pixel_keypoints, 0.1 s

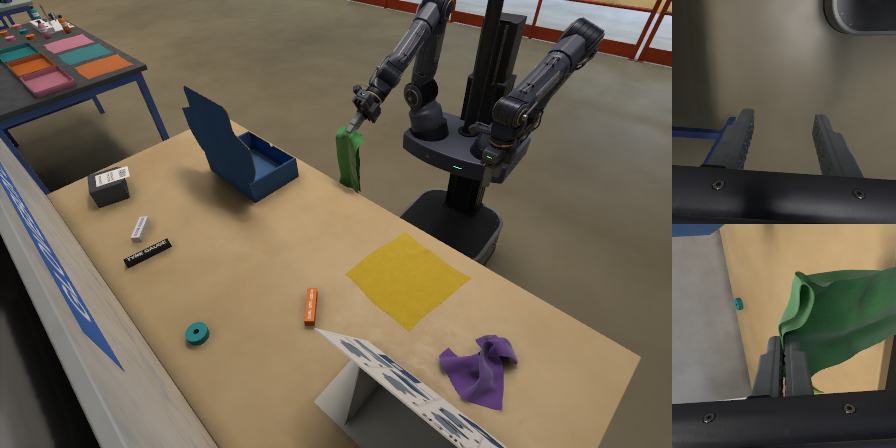R 49 -311 1258, -57 82 -2, 43 32 84, 2. L 483 -143 1175, 6 71 70, 71 -52 47, 50. Base. Camera 1675, -6 -71 -70

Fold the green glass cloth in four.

R530319494509362497511364491 L662381500
